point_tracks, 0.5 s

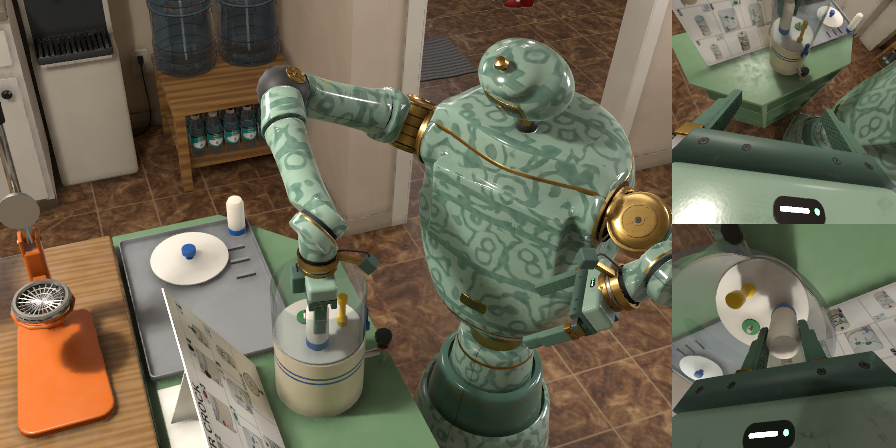R -32 161 1421, -2 76 64, 17 64 -75, 39. L 317 141 1279, -72 34 61, 33 -60 73, 110. Base. Camera 1266, 2 -76 -65
0: (317.1, 265.3, 1.344)
1: (313.9, 303.8, 1.444)
2: (319.1, 328.5, 1.399)
10: (608.5, 290.8, 1.206)
11: (543.9, 285.6, 1.327)
12: (531.3, 342.6, 1.232)
base: (0.000, 0.000, 0.000)

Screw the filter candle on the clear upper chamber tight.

0: (316.8, 265.3, 1.344)
1: (312.8, 300.7, 1.449)
2: (319.1, 331.7, 1.393)
10: (608.3, 290.7, 1.206)
11: (543.7, 285.5, 1.327)
12: (531.1, 342.5, 1.232)
